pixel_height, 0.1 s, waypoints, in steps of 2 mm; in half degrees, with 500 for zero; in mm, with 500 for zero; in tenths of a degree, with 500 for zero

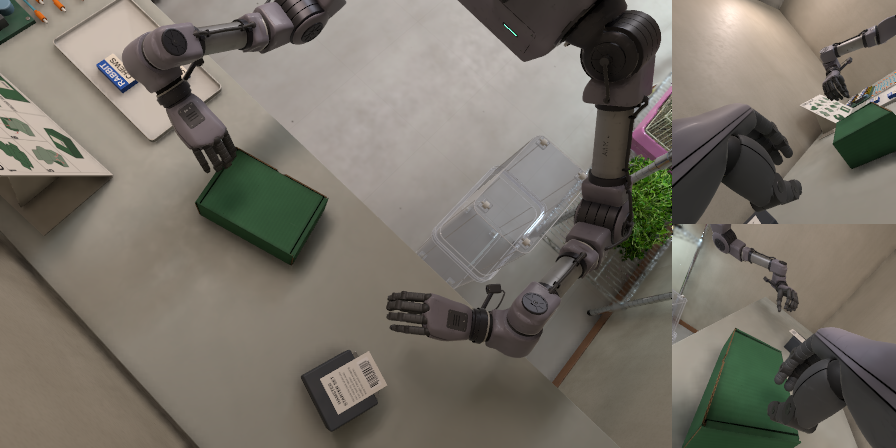R -108 949 439, 21 95 -22, 65 -31 -69, 21, tips 15 29 124, 22 64 125, 5 65 126, -12 65 122, -32 66 109. L 252 959 141, -69 71 14, 69 71 -13, 28, tips 15 -25 125, 22 -68 125, 5 -68 125, -13 -68 121, -33 -69 110. Base. Camera 1961, 13 95 30, 99 -13 0

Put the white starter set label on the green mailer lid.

R221153506501500500499t500501500i500500501m500500500r500500500l500500500 L398304501500500500499t500500500i500500500m500501500r500500500l500500500 B511663423
